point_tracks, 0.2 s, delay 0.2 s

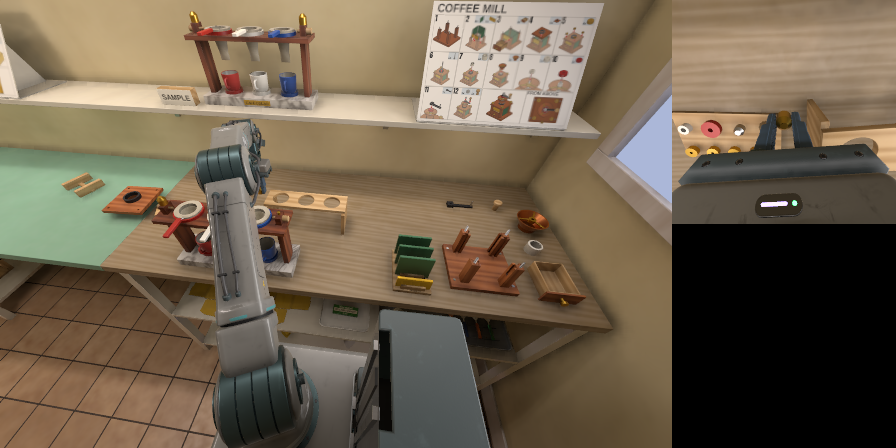R -283 -128 934, 1 70 72, 99 8 -10, 21. Base. Head -83 46. Camera 1532, 0 -70 -72
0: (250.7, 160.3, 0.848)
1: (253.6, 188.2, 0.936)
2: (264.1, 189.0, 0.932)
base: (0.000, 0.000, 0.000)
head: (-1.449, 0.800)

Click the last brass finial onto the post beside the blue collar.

0: (250.0, 147.7, 0.755)
1: (256.2, 180.1, 0.842)
2: (261.9, 180.5, 0.840)
head: (-1.448, 0.800)
